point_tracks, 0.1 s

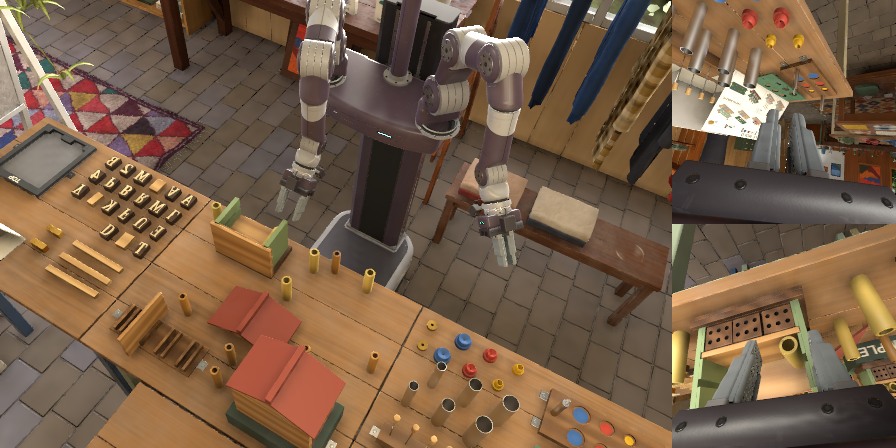R -143 -35 1564, -35 89 29, 84 43 -33, 52. L 427 92 1309, 21 97 9, 95 -22 23, 14. Base. Camera 1352, 6 -60 -80
0: (300.3, 174.4, 1.529)
1: (277.5, 206.3, 1.576)
2: (296.9, 216.5, 1.552)
10: (497.3, 212.8, 1.298)
11: (511.7, 258.0, 1.313)
12: (499.9, 261.2, 1.305)
base: (0.000, 0.000, 0.000)

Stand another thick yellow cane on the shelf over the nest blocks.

0: (304.6, 170.7, 1.511)
1: (282.3, 202.2, 1.565)
2: (298.2, 213.3, 1.527)
10: (497.3, 212.8, 1.298)
11: (511.7, 258.1, 1.313)
12: (499.9, 261.3, 1.305)
